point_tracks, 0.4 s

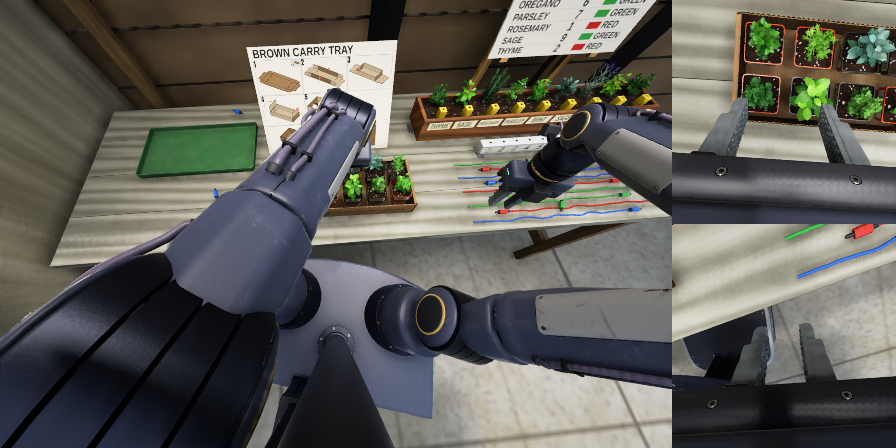R 401 -53 543, 0 40 92, 98 17 -7, 26. L 8 -135 536, -2 3 100, 100 -6 2, 61. Base. Camera 642, 0 -39 -92
0: (542.5, 170.9, 0.433)
1: (490.5, 199.5, 0.545)
2: (510.3, 202.6, 0.542)
10: (340.6, 148.5, 0.416)
11: (355.3, 165.9, 0.537)
12: (321.5, 167.6, 0.535)
base: (0.000, 0.000, 0.000)

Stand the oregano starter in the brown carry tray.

0: (542.5, 171.0, 0.433)
1: (490.5, 199.5, 0.545)
2: (510.4, 202.7, 0.542)
10: (367.3, 171.6, 0.355)
11: (377.2, 191.3, 0.475)
12: (339.1, 193.2, 0.473)
